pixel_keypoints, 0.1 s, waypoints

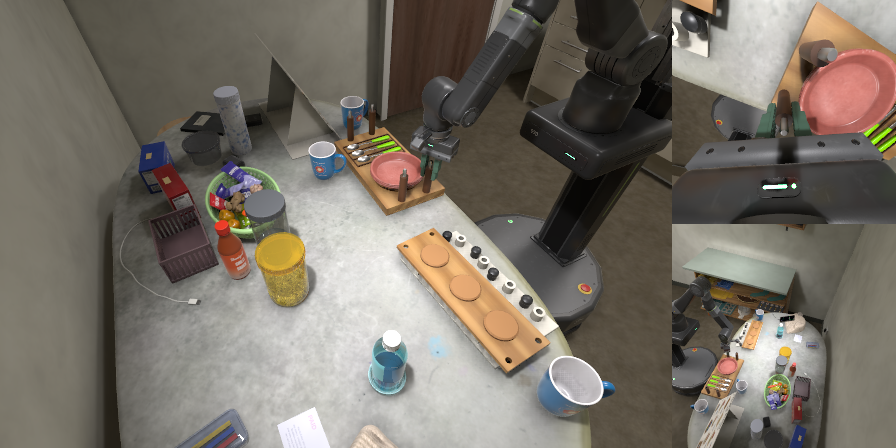R 254 -138 1010, 5 68 74, -81 -41 43, 21. Base. Camera 748, -5 -68 -73

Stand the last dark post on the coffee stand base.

R598367501601428497583418503 B500500500
